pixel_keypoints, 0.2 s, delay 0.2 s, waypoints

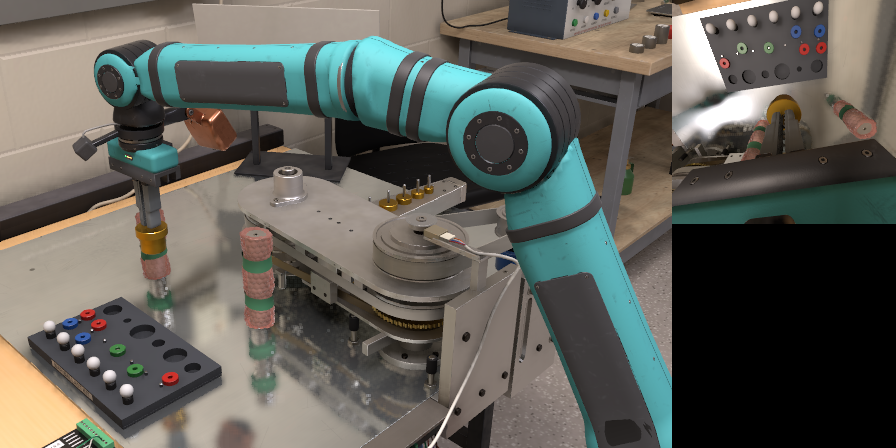R -284 -9 1192, 0 90 44, -76 -28 58, 5. Base. Camera 730, 0 -90 -45

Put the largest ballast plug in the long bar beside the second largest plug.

R361288528371401528363397525 B500499500
